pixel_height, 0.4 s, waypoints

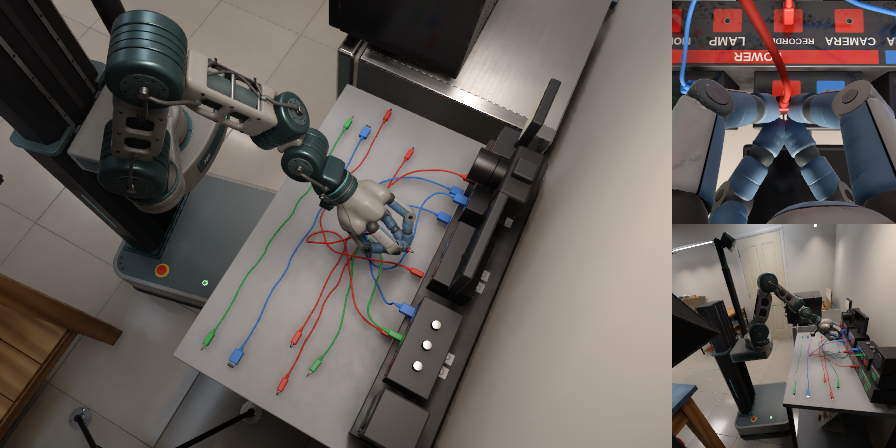R 142 879 321, 69 61 -38, 72 -55 42, 6, tips 0 -16 155, 16 0 156, 0 8 152, -8 0 152. Base. Camera 1035, 2 93 38, 100 -2 0

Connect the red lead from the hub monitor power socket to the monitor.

R412247152500499500494t500529479i456500459m500465467r535500467 B500500500
